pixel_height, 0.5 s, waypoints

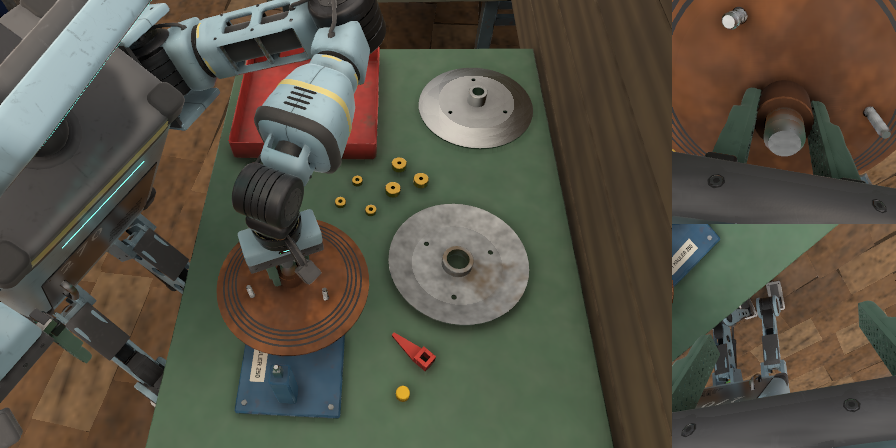R -329 527 143, 0 100 0, -49 0 -87, 110. L -116 752 404, 0 100 0, -94 0 -33, 37. Base. Camera 882, -5 84 55, 100 6 0

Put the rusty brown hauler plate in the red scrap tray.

R034403355 L287261164500500500465 B500500500
